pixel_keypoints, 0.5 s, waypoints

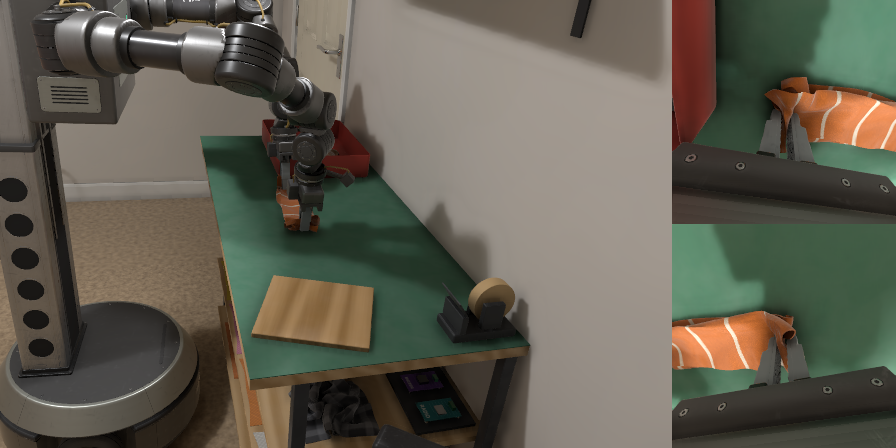R -74 -2 1318, -13 79 60, 22 61 -76, 9. L -136 -106 1528, -1 96 28, 25 27 -93, 9. Base. Camera 608, 8 -89 -44

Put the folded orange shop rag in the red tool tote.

R472346479471417476473423479 L454299473455371481454368477 B500500500
